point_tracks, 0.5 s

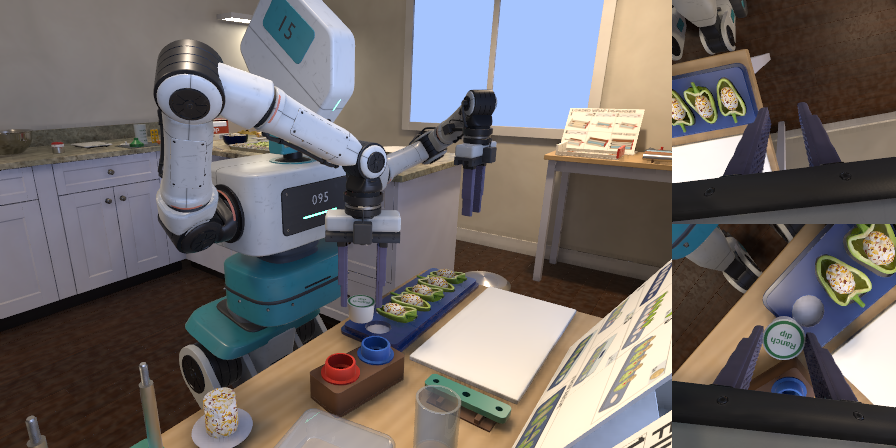R 47 139 828, 0 96 29, 100 2 -6, 52. L 342 -37 1128, 1 96 29, 67 -22 70, 36. Base. Camera 466, -1 -96 -29
0: (361.5, 236.6, 0.793)
1: (340.9, 297.5, 0.830)
2: (379.9, 298.5, 0.826)
10: (474.2, 160.7, 1.092)
11: (475.5, 206.0, 1.147)
12: (465.2, 210.4, 1.108)
base: (0.000, 0.000, 0.000)

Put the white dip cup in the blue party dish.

0: (379.6, 237.7, 0.819)
1: (361.6, 293.4, 0.870)
2: (395.3, 301.0, 0.838)
10: (474.2, 160.7, 1.093)
11: (475.5, 205.9, 1.147)
12: (465.3, 210.4, 1.108)
